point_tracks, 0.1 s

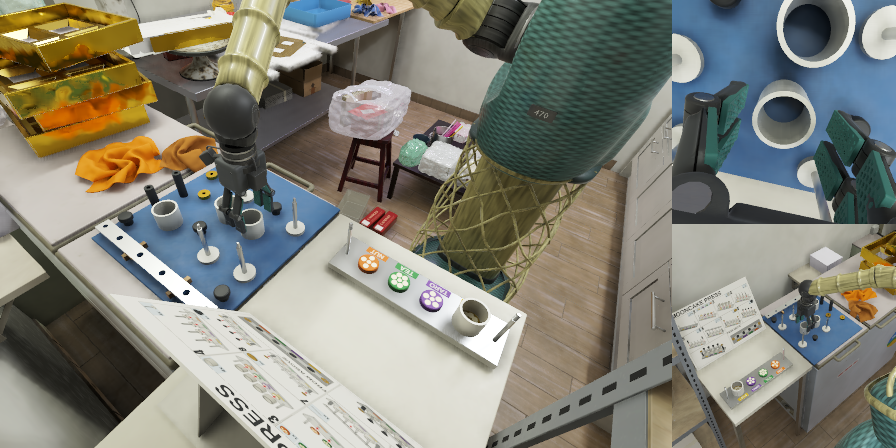R -186 -26 700, -6 69 72, 57 -57 59, 70. Camera 567, 7 -69 -72
0: (240.9, 166.0, 0.613)
1: (233.3, 222.9, 0.673)
2: (263.7, 200.2, 0.726)

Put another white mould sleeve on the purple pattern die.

0: (242.2, 174.9, 0.627)
1: (234.5, 229.9, 0.687)
2: (264.2, 207.2, 0.741)
